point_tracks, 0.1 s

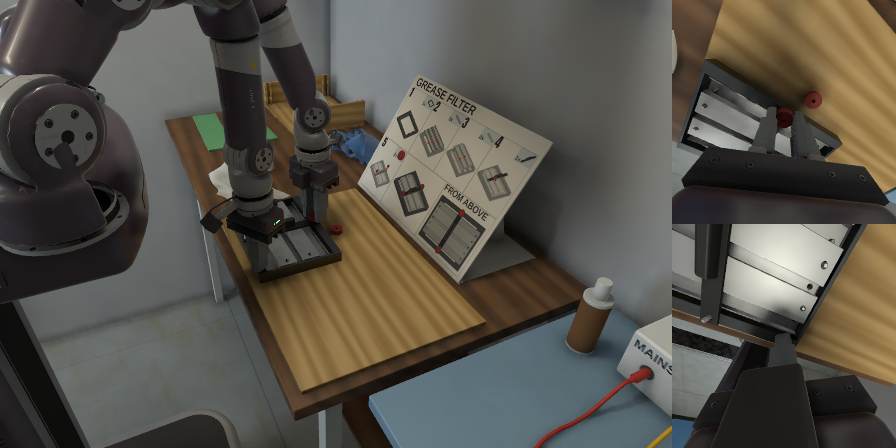R -142 71 904, -1 83 56, 85 30 -43, 0. L -44 -25 1024, 0 83 56, 75 37 -55, 23. Base. Camera 613, 0 -83 -56
0: (253.1, 206.7, 0.837)
1: (254.5, 259.5, 0.909)
2: (262.8, 263.2, 0.900)
10: (312.4, 159.8, 0.956)
11: (321.4, 214.9, 1.012)
12: (306.6, 207.5, 1.036)
base: (0.000, 0.000, 0.000)

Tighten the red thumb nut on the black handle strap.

0: (253.2, 202.7, 0.832)
1: (254.5, 256.2, 0.904)
2: (262.9, 259.8, 0.895)
10: (312.4, 159.8, 0.956)
11: (319.9, 214.2, 1.014)
12: (307.9, 208.1, 1.034)
